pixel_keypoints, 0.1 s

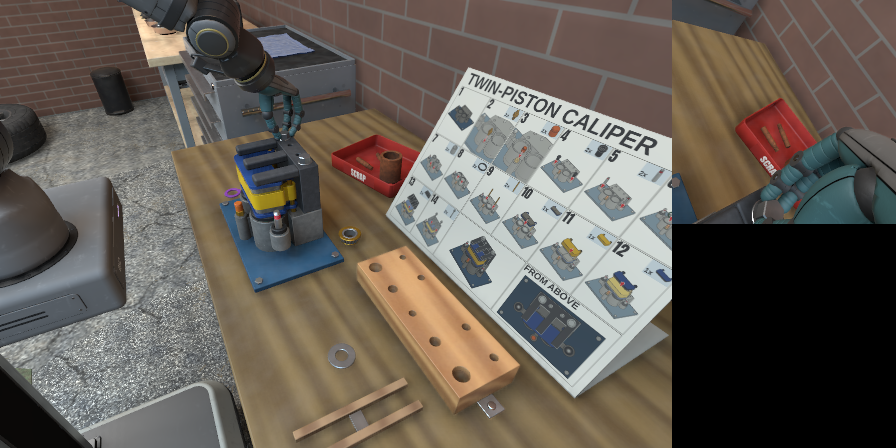R -93 -166 675, 3 79 61, 66 -47 58, 12, tips 13 25 104, 20 48 106, 5 51 106. Base. Camera 457, -3 -79 -62

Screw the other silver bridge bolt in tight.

R439256499443364505452358495t503526489i498489494m499486493
